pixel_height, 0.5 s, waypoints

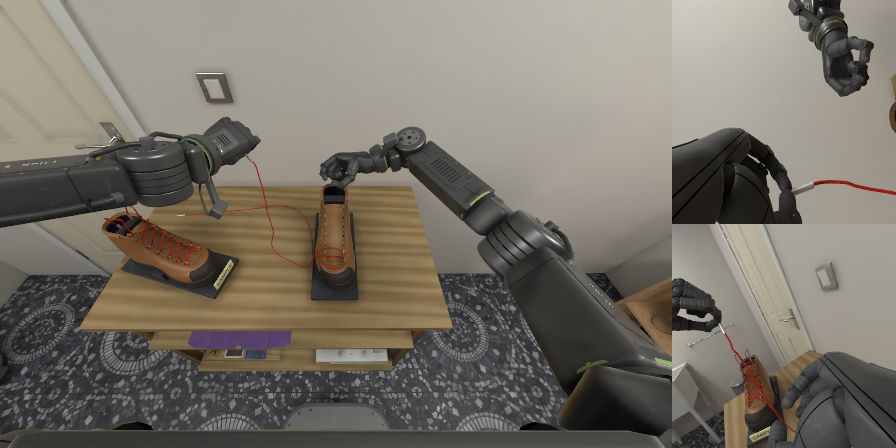R -20 380 436, -64 43 -63, -70 0 71, 6, tips 15 26 90, 15 53 92, 5 36 62, -8 34 55, -18 33 50. L -184 291 432, -19 67 72, -72 41 -57, 0, tips 15 -32 91, 17 -44 92, 5 -37 54, -9 -35 48, -18 -34 44. Base. Head 0 50. Camera 713, 0 77 64, 100 0 0

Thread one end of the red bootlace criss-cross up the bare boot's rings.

R304196310500501500500t500499500i500500501m500500500l500500500 L283185357507505483500t501496497i500505497m500500500r500500500l501501501 B501500500 E500500
